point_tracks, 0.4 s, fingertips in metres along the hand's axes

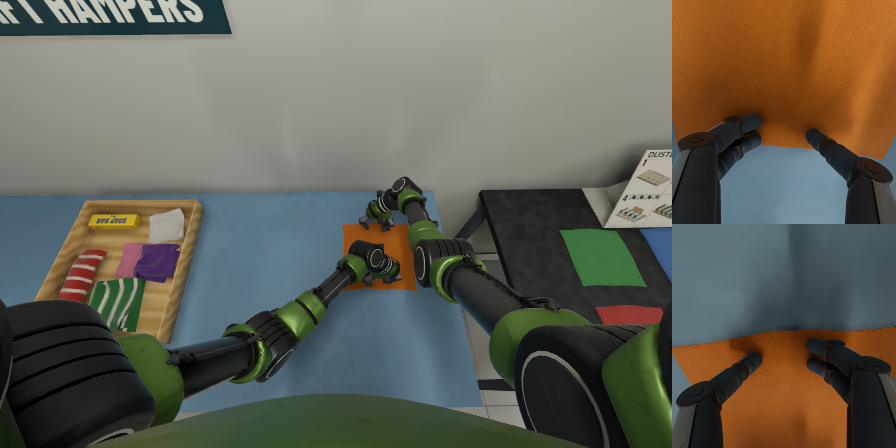R 150 11 1068, 1 49 87, 100 0 -1, 46, tips 0 -32 145, 12 32 146, -12 31 146. L 150 195 963, -1 49 87, 100 1 1, 46, tips 0 32 145, 12 -31 146, -12 -31 146. Base. Head 0 60. Camera 950, 0 -50 -87
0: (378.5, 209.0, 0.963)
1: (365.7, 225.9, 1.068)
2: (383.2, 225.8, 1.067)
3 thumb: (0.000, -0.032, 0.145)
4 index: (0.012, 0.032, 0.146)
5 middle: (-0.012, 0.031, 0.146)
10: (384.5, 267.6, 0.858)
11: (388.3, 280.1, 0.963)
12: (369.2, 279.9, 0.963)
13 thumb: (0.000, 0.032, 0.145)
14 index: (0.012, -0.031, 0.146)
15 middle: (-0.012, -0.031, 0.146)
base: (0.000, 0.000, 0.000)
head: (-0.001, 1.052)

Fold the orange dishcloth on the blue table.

0: (378.3, 209.7, 0.966)
1: (367.8, 226.5, 1.071)
2: (381.3, 226.4, 1.070)
3 thumb: (0.000, -0.025, 0.144)
4 index: (0.012, 0.026, 0.146)
5 middle: (-0.012, 0.026, 0.146)
10: (384.3, 267.9, 0.862)
11: (385.8, 280.4, 0.966)
12: (370.9, 280.3, 0.965)
13 thumb: (0.000, 0.025, 0.144)
14 index: (0.012, -0.025, 0.146)
15 middle: (-0.012, -0.025, 0.146)
head: (-0.002, 1.051)
